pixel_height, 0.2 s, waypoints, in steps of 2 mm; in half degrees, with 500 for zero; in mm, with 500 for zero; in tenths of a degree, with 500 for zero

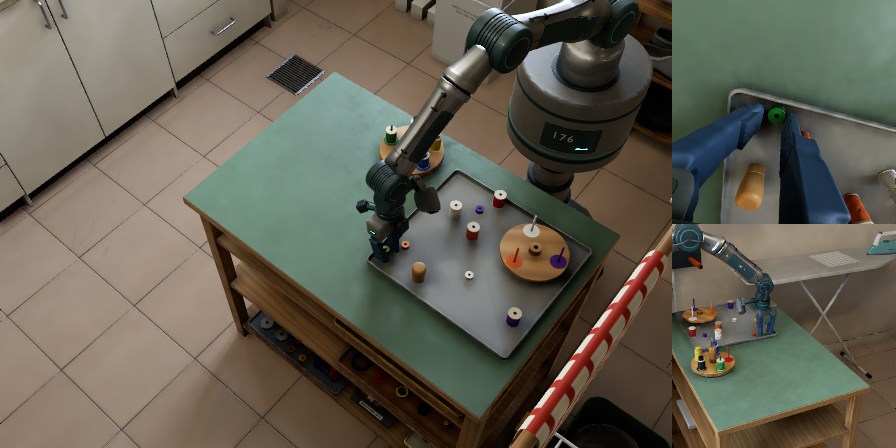R 80 1493 986, 6 100 -4, 69 -1 73, 27. Base. Camera 2331, -3 81 58, 100 4 0

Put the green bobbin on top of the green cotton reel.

R391247418500500500500 B500500500
